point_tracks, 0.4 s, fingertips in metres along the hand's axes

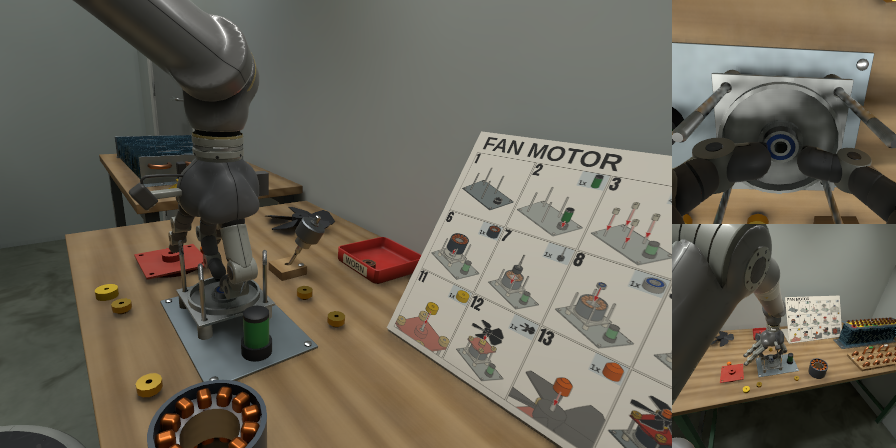R -156 81 534, -7 93 36, -58 -33 74, 17, tips 0 -21 158, 30 124 157, 0 19 160, -30 124 157. Camera 1111, 5 -94 -33
0: (219.6, 198.7, 0.491)
1: (227.8, 287.2, 0.521)
2: (217.9, 275.3, 0.548)
3 thumb: (0.000, -0.021, 0.158)
4 index: (0.030, 0.124, 0.157)
5 middle: (0.000, 0.019, 0.160)
6 ring: (-0.030, 0.124, 0.157)

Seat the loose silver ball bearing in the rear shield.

0: (219.3, 199.1, 0.492)
1: (225.9, 285.5, 0.525)
2: (219.2, 277.4, 0.544)
3 thumb: (0.000, -0.016, 0.158)
5 middle: (0.000, 0.011, 0.160)
6 ring: (-0.030, 0.125, 0.157)
